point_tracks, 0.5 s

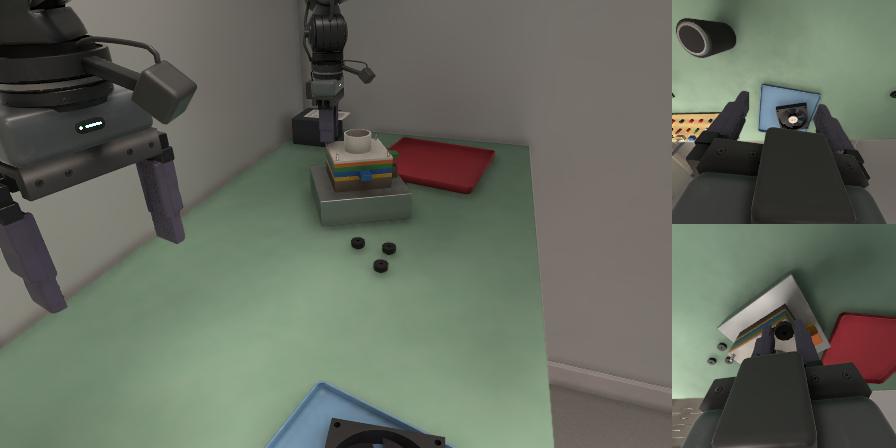R -15 -202 959, 1 87 50, 23 -48 84, 31. L -175 24 336, 2 87 50, 53 -43 73, 94. Base. Camera 453, -2 -87 -50
0: (327.1, 77.4, 0.899)
1: (325.5, 136.5, 0.937)
2: (331.0, 129.5, 0.980)
10: (61.4, 99.7, 0.277)
11: (171.6, 223.0, 0.378)
12: (37.1, 293.8, 0.295)
base: (0.000, 0.000, 0.000)

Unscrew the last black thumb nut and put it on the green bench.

0: (327.1, 77.4, 0.899)
1: (327.7, 134.3, 0.950)
2: (328.8, 131.5, 0.967)
10: (61.3, 99.7, 0.277)
11: (171.6, 223.0, 0.378)
12: (37.0, 293.8, 0.295)
